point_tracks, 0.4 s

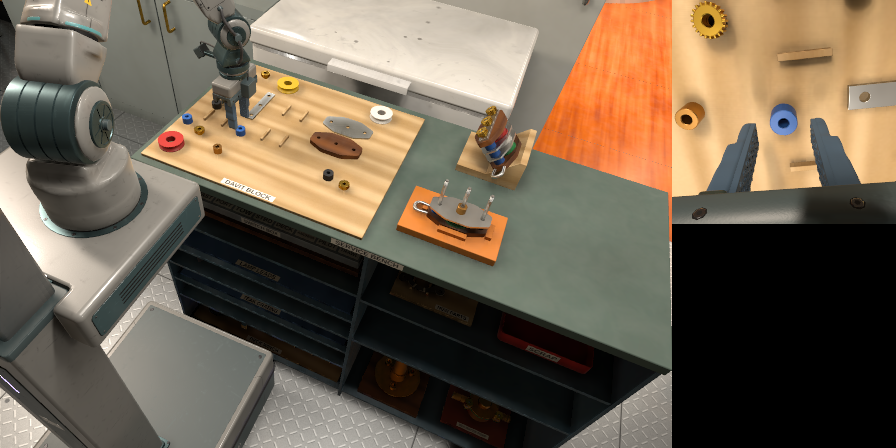R -230 -251 1153, -7 65 76, 42 -67 61, 40. Base. Camera 1585, 7 -65 -76
0: (233.1, 71.9, 1.062)
1: (230.9, 123.8, 1.135)
2: (244.5, 110.2, 1.171)
base: (0.000, 0.000, 0.000)

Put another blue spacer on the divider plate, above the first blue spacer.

0: (234.2, 82.2, 1.081)
1: (232.0, 132.6, 1.153)
2: (245.4, 118.9, 1.190)
